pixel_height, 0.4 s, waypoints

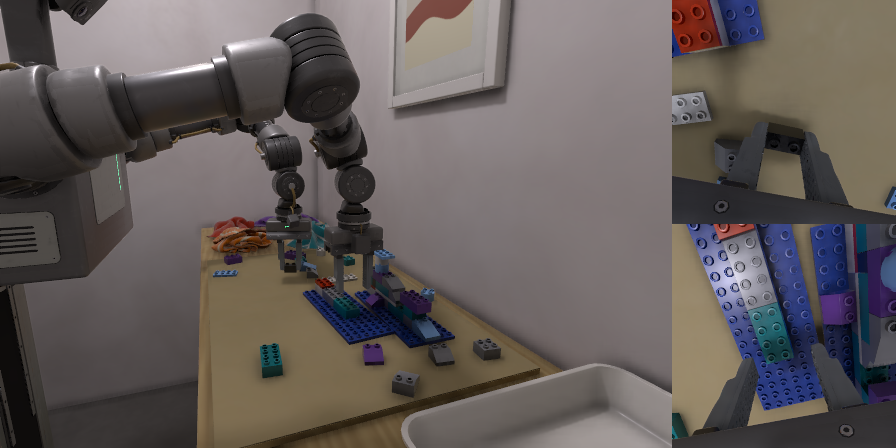R 34 275 714, 0 100 1, 93 0 36, 49. L -120 297 909, 0 100 0, -100 0 -2, 30. Base. Camera 361, 0 20 98, 100 1 0

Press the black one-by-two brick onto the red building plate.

R389281107508565501500 L315263087500458500470 B500500500
